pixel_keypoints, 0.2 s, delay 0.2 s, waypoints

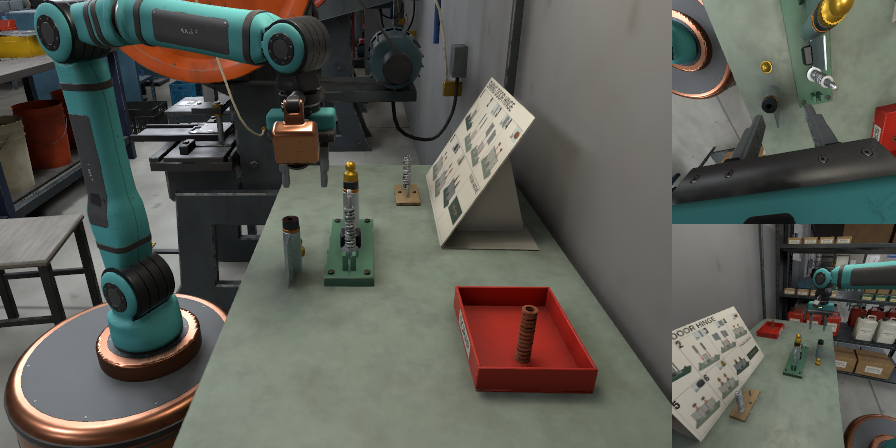R -54 -78 929, 3 91 42, 100 -1 -6, 55. Camera 498, -2 -91 -42

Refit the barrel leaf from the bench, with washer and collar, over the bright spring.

R448366514432464512474464513
